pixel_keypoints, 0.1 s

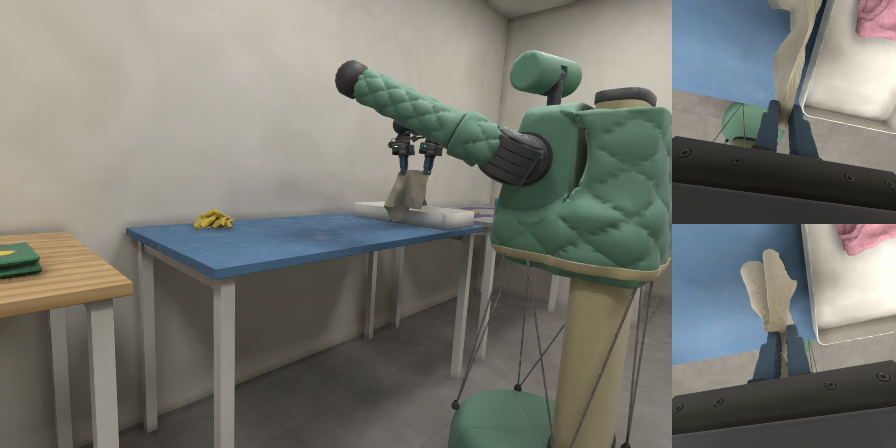R 307 -237 1702, 4 100 5, 72 -6 69, 8. L 390 -222 1618, -13 97 23, 72 -7 69, 13. Base. Camera 1040, 4 -99 -14

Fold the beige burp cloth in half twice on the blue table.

R566380500566420503567420498 L595379500590421497588421503 B501449500
